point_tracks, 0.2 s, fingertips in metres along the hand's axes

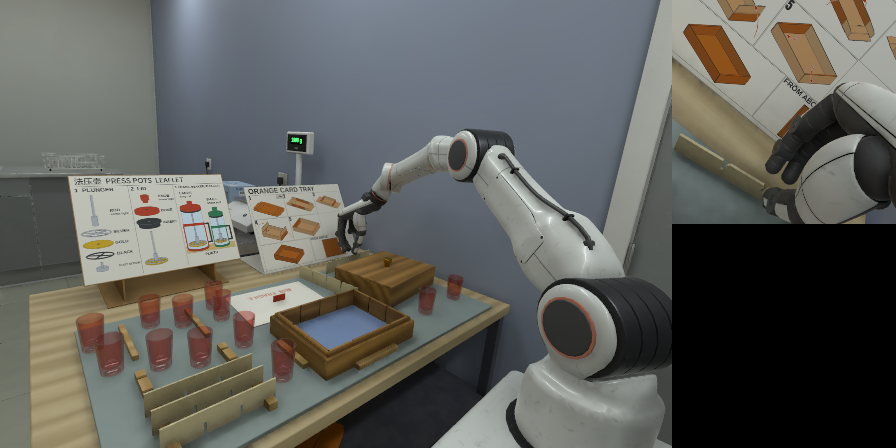R 51 83 1203, -6 97 22, -74 -19 65, 14, tips 21 49 177, 33 84 178, 9 84 178, -14 57 94, -30 55 85. Base. Camera 1278, 6 -97 -23
0: (351.9, 213.0, 1.176)
1: (353.2, 247.8, 1.192)
2: (345.9, 245.5, 1.214)
3 thumb: (0.021, 0.049, 0.177)
4 index: (0.033, 0.084, 0.178)
5 middle: (0.009, 0.084, 0.178)
6 ring: (-0.014, 0.057, 0.094)
7 little: (-0.030, 0.055, 0.085)
base: (0.000, 0.000, 0.000)

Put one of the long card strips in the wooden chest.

0: (351.5, 217.4, 1.179)
1: (352.5, 252.1, 1.195)
2: (345.2, 249.7, 1.216)
3 thumb: (0.021, 0.049, 0.176)
5 middle: (0.009, 0.084, 0.177)
6 ring: (-0.014, 0.057, 0.095)
